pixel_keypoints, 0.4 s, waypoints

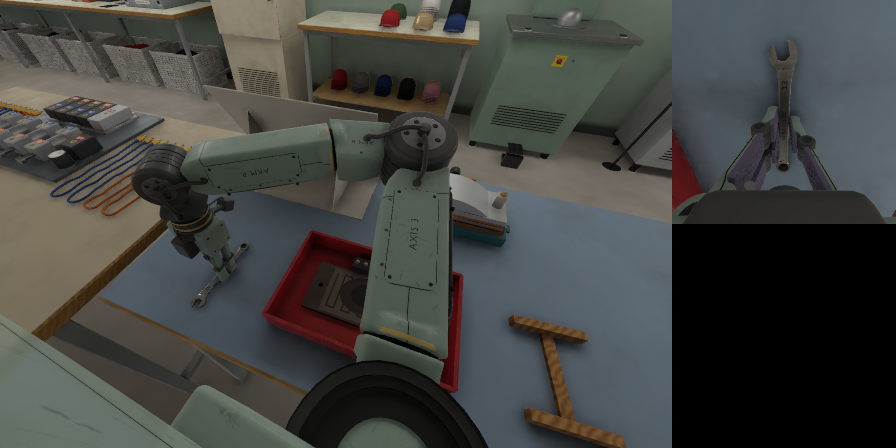R -247 94 555, 0 67 74, -91 -30 27, 13. Base. Head 24 48. Camera 1343, 0 -67 -74

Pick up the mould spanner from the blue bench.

R360493452386554463379549457 B500500500 E501500
